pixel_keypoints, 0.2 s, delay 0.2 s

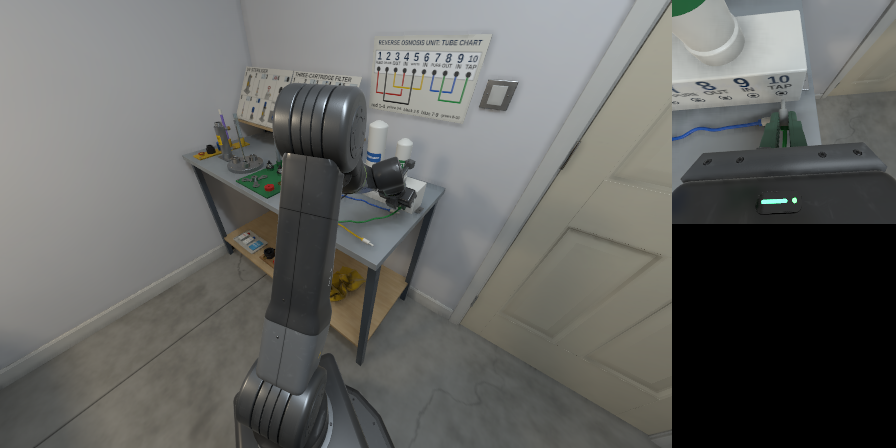R 234 -67 820, 39 32 86, 77 39 -50, 12. Camera 512, 0 -78 -62

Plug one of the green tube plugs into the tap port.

R559446507562467503567471510
